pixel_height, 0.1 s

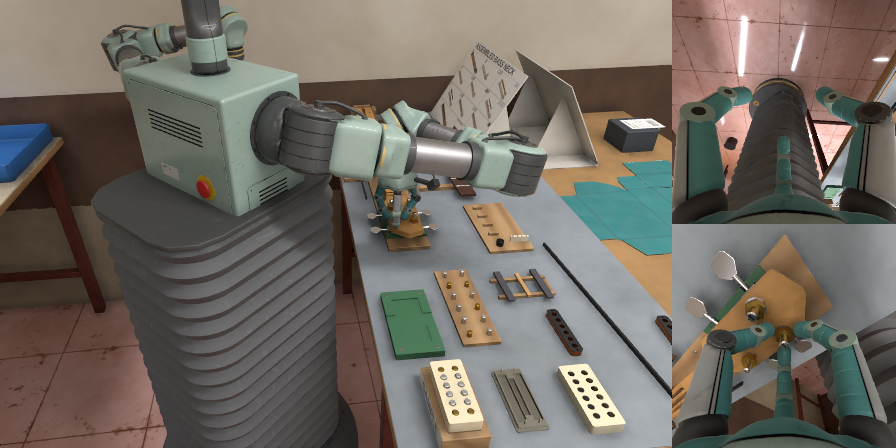R 129 654 1031, 0 100 0, -92 -1 -40, 27, tips 0 -21 146, 19 10 146, -18 11 146. L -283 521 1396, 1 100 0, 76 0 64, 80, tips 0 48 147, 42 -24 146, -41 -24 146. Base. Camera 709, -1 55 84, 100 2 0

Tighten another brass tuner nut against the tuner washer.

R396210070500491500501t500499500i500500500m500500500 L240111188500500500499t500500500i500500500m500500500 B500500500
